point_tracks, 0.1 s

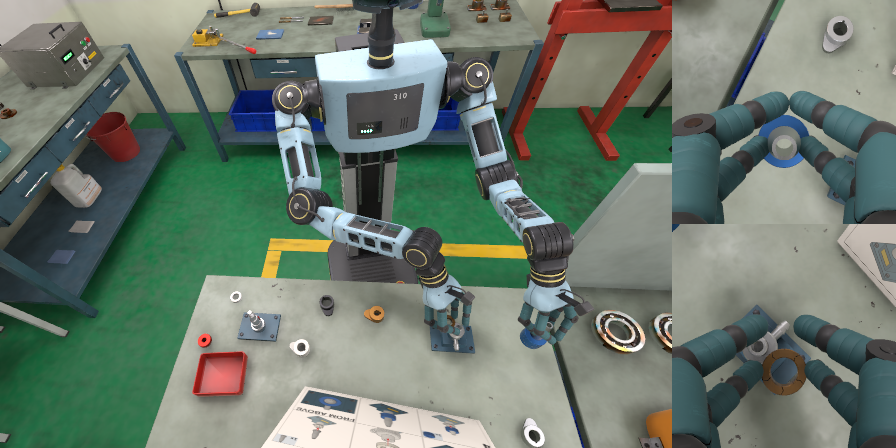R 274 231 782, 43 82 37, -76 55 -35, 15, tips 19 -18 129, 19 14 128, -19 23 131, -19 -23 131. L 458 232 721, 24 90 35, -94 31 -15, 0, tips 19 11 128, 19 -5 127, -19 -17 131, -19 18 131. Base. Camera 923, -7 -60 -79
0: (436.5, 283.3, 0.737)
1: (457.4, 317.3, 0.788)
2: (447.8, 327.3, 0.776)
3: (0.019, -0.018, 0.129)
4: (0.019, 0.014, 0.128)
5: (-0.019, 0.023, 0.131)
6: (-0.019, -0.023, 0.131)
10: (546.7, 284.2, 0.679)
11: (543.8, 332.7, 0.720)
12: (551.7, 329.3, 0.723)
13: (0.019, 0.011, 0.128)
14: (0.019, -0.005, 0.127)
15: (-0.019, -0.017, 0.131)
16: (-0.019, 0.018, 0.131)
base: (0.000, 0.000, 0.000)

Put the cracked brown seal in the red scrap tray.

0: (409.7, 283.8, 0.737)
1: (430.7, 320.0, 0.785)
2: (419.6, 328.8, 0.775)
5: (-0.019, 0.013, 0.128)
6: (-0.019, -0.013, 0.128)
10: (546.3, 284.0, 0.678)
11: (543.5, 332.5, 0.719)
12: (551.4, 329.1, 0.722)
13: (0.019, 0.011, 0.129)
15: (-0.019, -0.005, 0.126)
16: (-0.019, 0.005, 0.127)
